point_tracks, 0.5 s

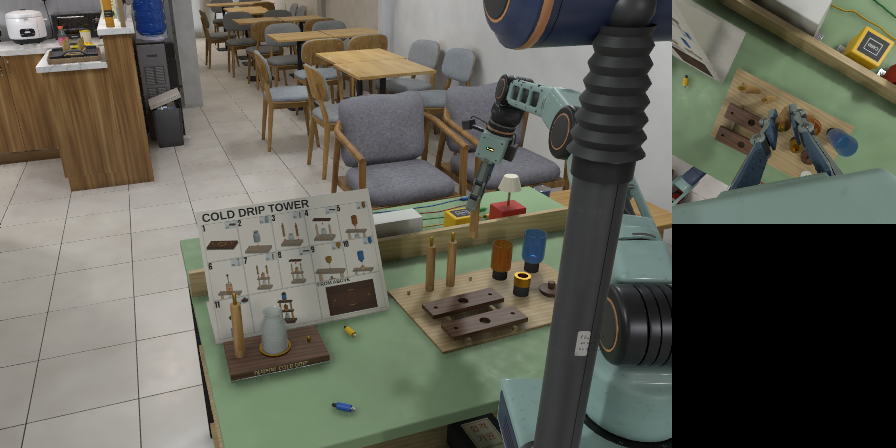R 341 -60 1482, -20 84 51, 46 -38 80, 21. Base. Camera 805, -2 -91 -41
0: (490.0, 154.8, 1.421)
1: (471.6, 201.5, 1.466)
2: (476.2, 195.7, 1.499)
base: (0.000, 0.000, 0.000)

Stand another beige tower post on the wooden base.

0: (465.4, 140.3, 1.357)
1: (447.6, 188.9, 1.406)
2: (451.8, 184.4, 1.431)
